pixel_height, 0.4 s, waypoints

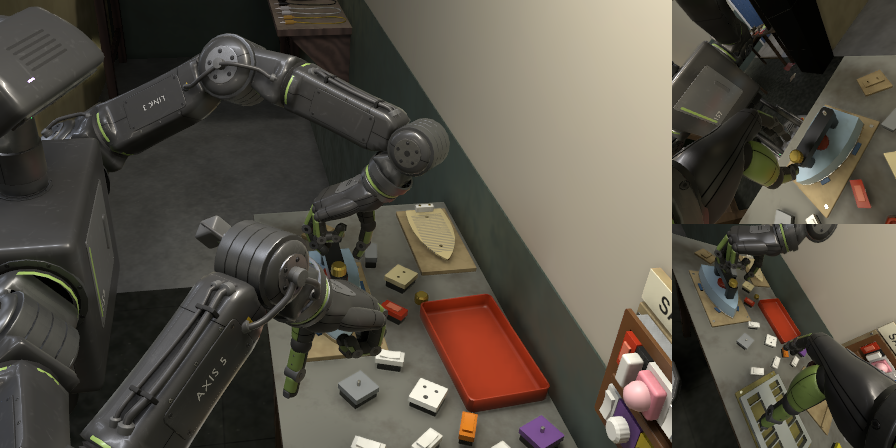R 9 570 591, 0 100 0, 72 0 70, 96, tips 15 -12 123, 23 106 124, 6 106 125, -10 40 66, -21 39 60. L 24 626 889, 0 100 0, 95 0 -32, 35, tips 15 -22 125, 24 -72 126, 6 -72 125, -10 -40 66, -22 -39 59. Base. Camera 782, 1 55 84, 100 -3 0

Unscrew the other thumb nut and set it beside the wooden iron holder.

R331359213t500500500i500500500m500500500r500500500l500500500 L338263127499507501501t499501500m500500500r500500500l500500500 B500500500
